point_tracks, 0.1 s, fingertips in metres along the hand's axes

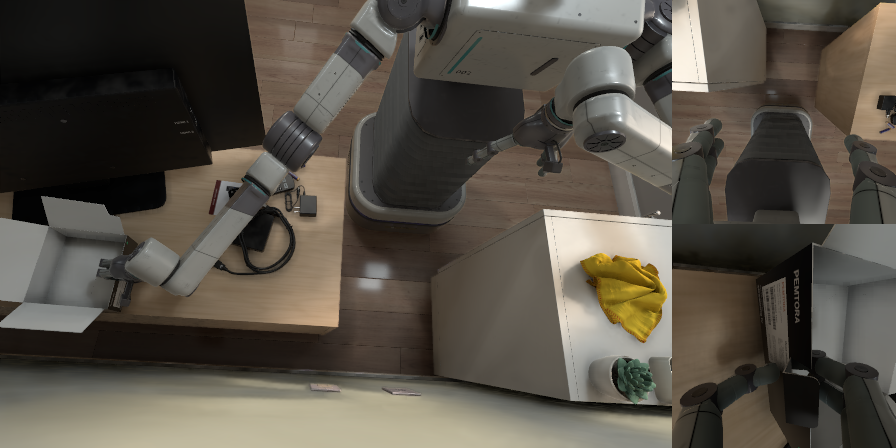R -524 122 893, -67 21 71, -74 -27 -62, 3, tips 0 -13 129, 12 7 131, -12 7 130. L 349 -123 737, -9 32 94, -99 -8 -7, 126, tips 0 75 145, 12 -74 147, -12 -74 147. Camera 967, 9 -32 -94
0: (134.7, 267.2, 0.808)
1: (125.8, 274.0, 0.900)
2: (115.5, 272.2, 0.886)
3 thumb: (0.000, -0.013, 0.129)
4 index: (0.012, 0.007, 0.131)
5 middle: (-0.012, 0.007, 0.130)
10: (545.5, 128.1, 0.624)
11: (472.7, 158.5, 0.732)
12: (542.3, 165.1, 0.742)
13 thumb: (0.000, 0.075, 0.145)
14 index: (0.012, -0.074, 0.147)
15 middle: (-0.012, -0.074, 0.147)

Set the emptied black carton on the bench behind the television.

0: (133.4, 267.3, 0.808)
1: (125.7, 274.0, 0.901)
2: (115.8, 272.4, 0.888)
4 index: (0.012, 0.007, 0.130)
10: (545.4, 128.0, 0.624)
11: (472.6, 158.4, 0.732)
12: (542.1, 165.1, 0.742)
